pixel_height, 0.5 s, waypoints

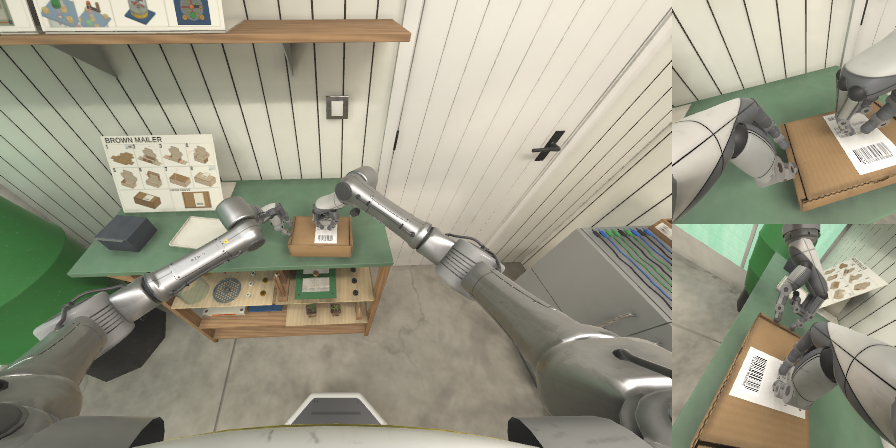R -36 611 537, 0 100 0, -98 0 19, 2, tips 17 38 132, 18 64 133, 7 47 72, -11 45 64. L -164 608 528, 43 90 0, 6 -3 -100, 13, tips 15 -29 134, 16 -70 136, 7 -47 80, -11 -44 71. Base. Head 0 48. Camera 695, 0 74 67, 100 0 0

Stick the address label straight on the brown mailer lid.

R325233075499499499508t499495502i499505502m499500506r500499505 L288230075500500502499t501497499i499496500m500501500r500500500 B500499500
